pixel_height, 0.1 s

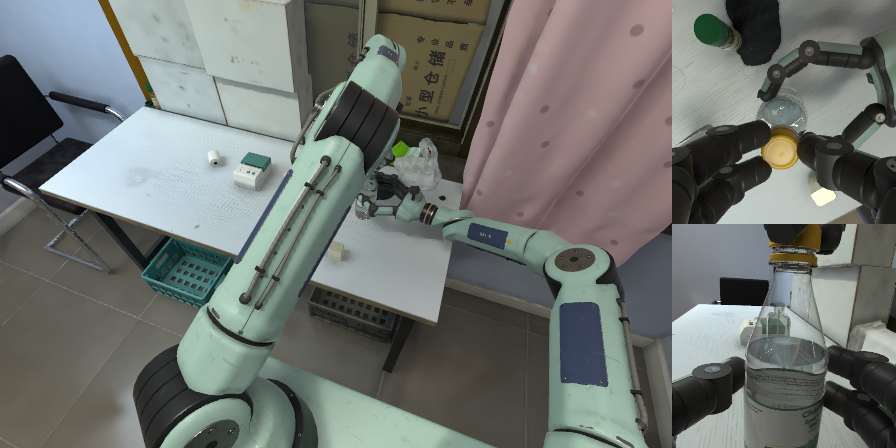R 99 735 713, -84 5 54, 54 0 84, 52, tips 0 -37 176, 15 38 178, -15 38 178. L 96 626 716, 0 100 0, 64 0 -77, 19, tips 0 21 176, 15 -19 177, -15 -21 177. Camera 852, 0 78 62, 100 0 0

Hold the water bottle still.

R368189118500500500485t500532489i500475493m500474493 L369162224500552500485t500472488i500521492m500525490
